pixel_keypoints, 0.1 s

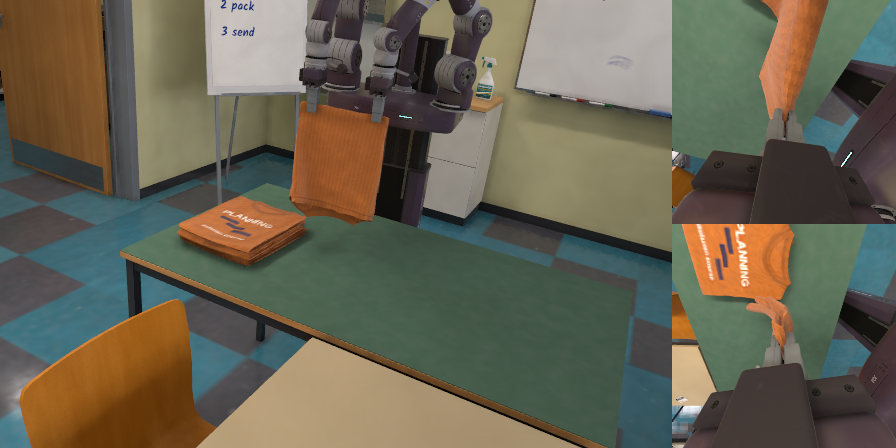R -72 -357 1767, -10 91 41, 26 -38 89, 8. L 122 -319 1720, -11 91 40, 27 -37 89, 7. Base. Camera 820, 10 -91 -41

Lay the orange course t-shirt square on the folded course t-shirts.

R479267500474326503476324498 L545280500539339498539341502 B483449441
